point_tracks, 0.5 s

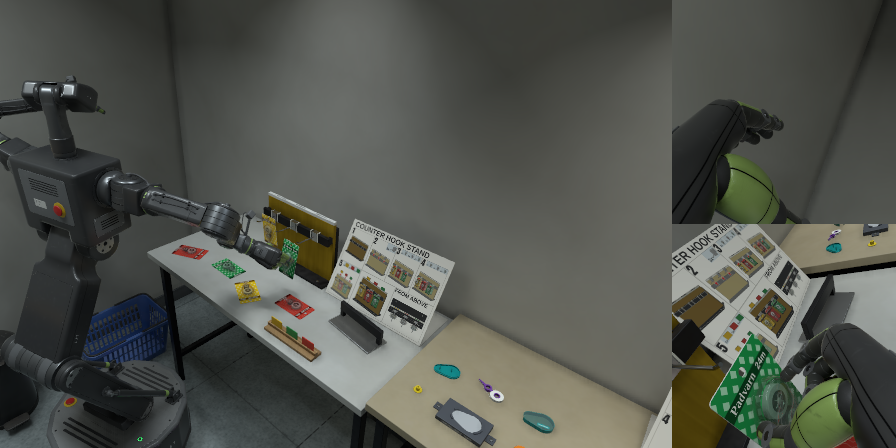R -178 118 1656, 50 25 83, 75 36 -56, 28, tips 15 17 124, 14 74 125, 6 45 63, -10 43 56, -22 42 51. L -936 -475 1817, 52 16 84, 55 68 -47, 96, tips 15 12 123, 21 -106 124, 4 -106 125, -13 -107 122, -28 -104 102. Base. Camera 1829, 5 -88 -47
0: (264.2, 249.3, 1.556)
1: (280.6, 253.3, 1.669)
2: (289.9, 258.6, 1.643)
3: (0.015, 0.017, 0.124)
4: (0.014, 0.074, 0.125)
5: (0.006, 0.045, 0.063)
6: (-0.010, 0.043, 0.056)
7: (-0.022, 0.042, 0.051)
10: (65.6, 89.9, 1.716)
11: (101.1, 110.4, 1.789)
12: (92.0, 93.9, 1.844)
13: (0.015, 0.012, 0.123)
14: (0.021, -0.106, 0.124)
15: (0.004, -0.106, 0.125)
16: (-0.013, -0.107, 0.122)
17: (-0.028, -0.104, 0.102)
base: (0.000, 0.000, 0.000)

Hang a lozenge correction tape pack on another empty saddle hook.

0: (269.5, 246.5, 1.563)
1: (286.5, 251.5, 1.672)
2: (293.0, 255.0, 1.654)
3: (0.016, 0.030, 0.122)
4: (0.016, 0.061, 0.122)
